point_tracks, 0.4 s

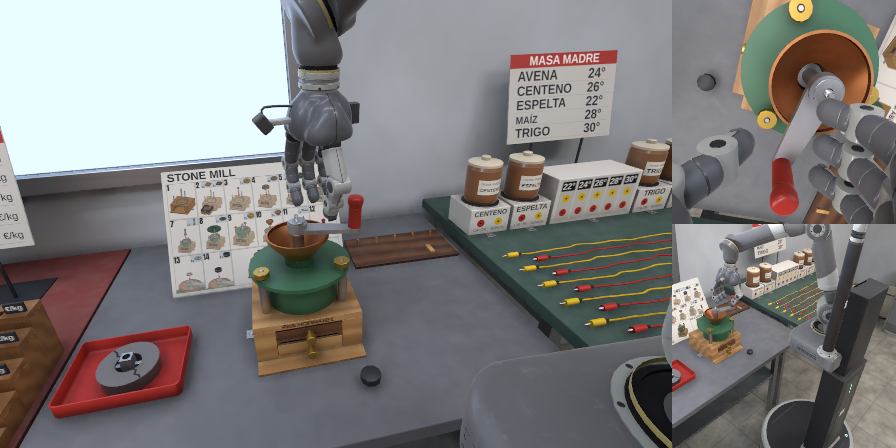R -24 -43 622, 0 87 50, -45 -45 78, 45, tips 0 -35 176, 30 33 178, 0 33 178, -30 33 178. Base. Camera 533, -3 -90 -44
0: (319.1, 126.2, 0.562)
1: (328.9, 205.2, 0.596)
2: (312.7, 189.9, 0.647)
3: (0.000, -0.035, 0.176)
4: (0.030, 0.033, 0.178)
5: (0.000, 0.033, 0.178)
6: (-0.030, 0.033, 0.178)
base: (0.000, 0.000, 0.000)

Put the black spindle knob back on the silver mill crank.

0: (337.1, 144.3, 0.540)
1: (353.4, 222.3, 0.582)
2: (318.1, 212.5, 0.610)
